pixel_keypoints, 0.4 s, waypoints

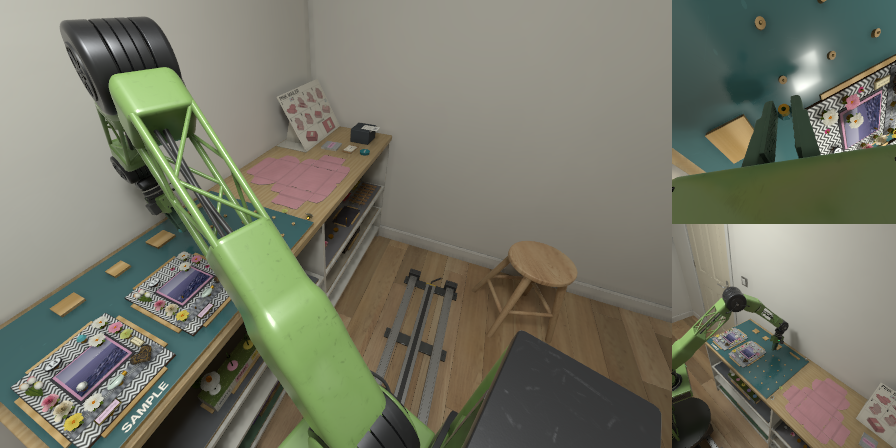R -499 22 950, 32 80 50, 79 6 -61, 19. Base. Camera 671, 0 -78 -63

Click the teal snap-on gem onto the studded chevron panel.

R332461516337515475344515488 B500500500
